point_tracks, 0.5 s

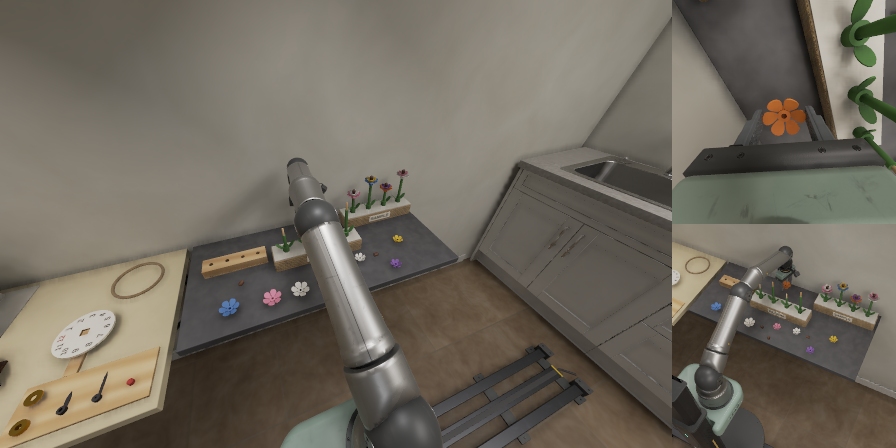R -134 -19 923, 0 77 63, 9 63 -77, 59. Base. Camera 665, 0 -78 -63
0: (299.7, 193.3, 0.847)
1: (302.8, 212.6, 0.954)
2: (302.4, 224.4, 0.893)
base: (0.000, 0.000, 0.000)

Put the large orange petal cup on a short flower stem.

0: (312.9, 176.9, 0.761)
1: (309.8, 201.3, 0.861)
2: (320.0, 210.9, 0.813)
